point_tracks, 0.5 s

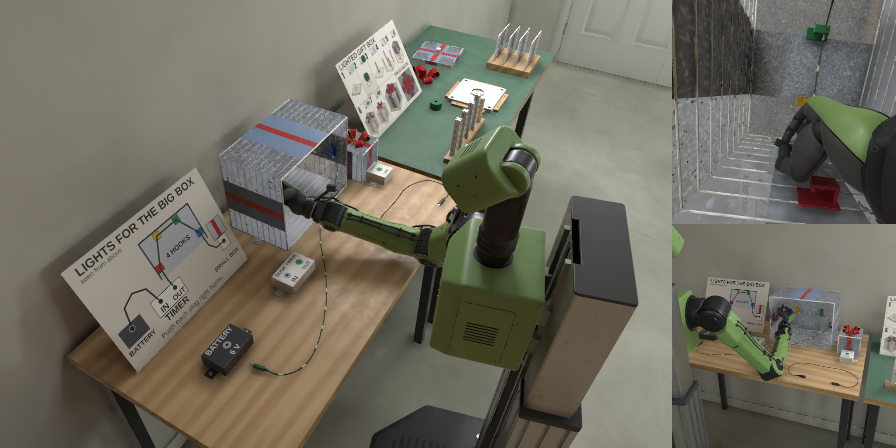R -210 -101 1514, -84 -10 -54, -44 -45 77, 0, tips 17 35 106, 19 55 109, 7 45 63, -10 43 55. Base. Camera 1133, -1 -73 -68
0: (296.6, 191.7, 1.579)
1: (259.4, 187.5, 1.506)
2: (257.0, 184.6, 1.522)
3: (0.017, 0.035, 0.106)
4: (0.019, 0.055, 0.109)
5: (0.007, 0.045, 0.063)
6: (-0.010, 0.043, 0.055)
base: (0.000, 0.000, 0.000)

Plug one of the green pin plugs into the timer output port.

0: (303.9, 196.7, 1.558)
1: (267.0, 195.7, 1.483)
2: (264.1, 192.6, 1.498)
3: (0.020, 0.054, 0.095)
4: (0.024, 0.035, 0.092)
6: (-0.010, 0.043, 0.056)
